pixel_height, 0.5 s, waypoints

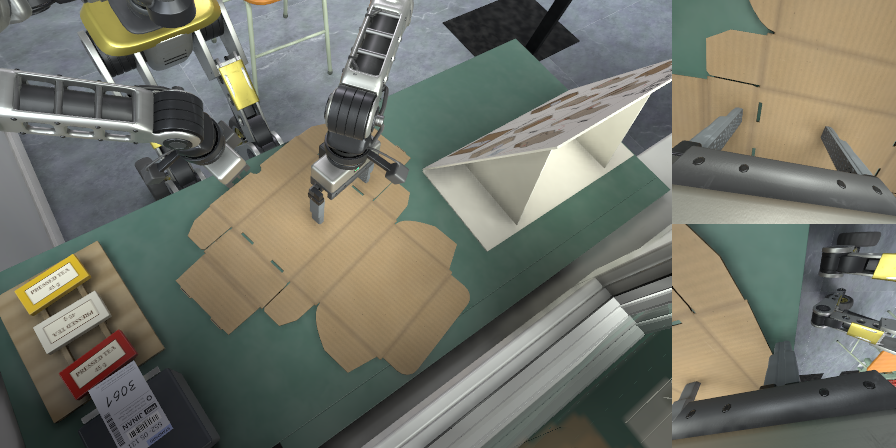R -115 643 397, 19 95 26, -73 -4 68, 0. L 79 648 360, 5 100 -5, -69 0 -73, 110. Base. Camera 663, 10 90 42, 99 -11 0

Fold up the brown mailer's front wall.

R235176013499499500501 L339198000501501501501 B500500500
